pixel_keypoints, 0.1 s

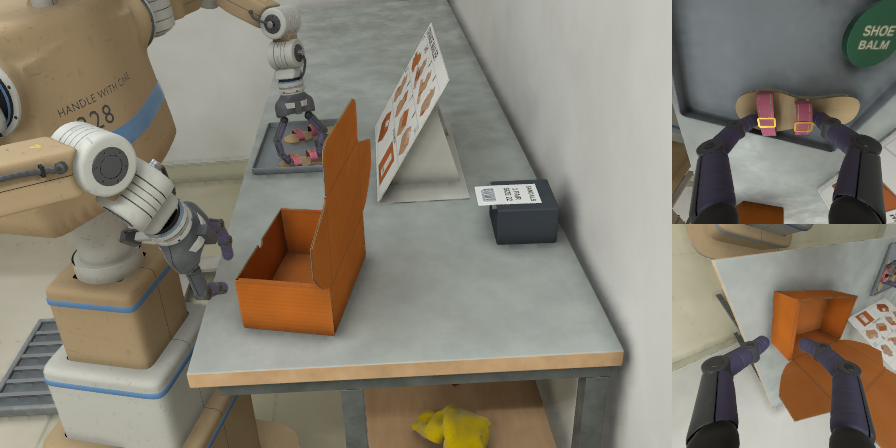R -161 65 1028, 30 43 85, 10 -90 42, 34, tips 0 -25 146, 0 25 146. L -79 -165 1713, 15 93 33, 94 -24 26, 63, tips 0 42 146, 0 -38 147. Base. Camera 726, -8 -86 -49

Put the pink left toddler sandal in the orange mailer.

R347514500384595499390538501t500500500i500500500 L458321500480389499451399501t500495500i500504500 B500500500
